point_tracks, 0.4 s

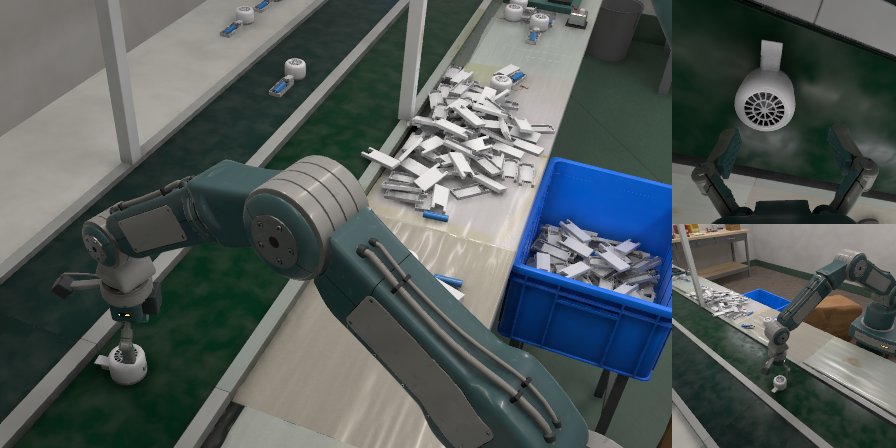R -292 171 1094, -4 78 62, 2 -62 78, 70. Base. Camera 868, 4 -79 -61
0: (124.9, 279.4, 1.020)
1: (128.4, 363.1, 1.059)
2: (142.6, 317.6, 1.129)
base: (0.000, 0.000, 0.000)

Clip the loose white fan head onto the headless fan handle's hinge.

0: (115.4, 298.3, 1.021)
1: (116.5, 381.1, 1.060)
2: (136.8, 335.0, 1.130)
